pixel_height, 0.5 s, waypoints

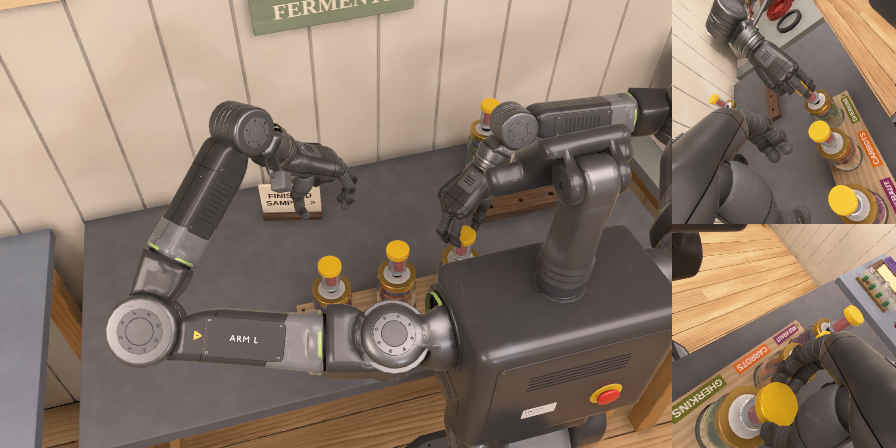R 196 923 785, 1 100 -2, -81 -1 -58, 34, tips 15 21 124, 24 70 125, 5 69 124, -10 43 56, -22 42 51. L -57 769 722, 1 100 -1, -92 0 -40, 52, tips 15 -13 124, 24 -80 125, 6 -81 125, -10 -40 66, -22 -39 59. Base. Camera 1134, -4 75 66, 100 5 0

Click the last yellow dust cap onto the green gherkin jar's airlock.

R463233209500441499486t505543482i497477493m500482493r500500500l500500500 L323205364500500500499t500500500i500500500m500499500r500500500l500500500 B499500500
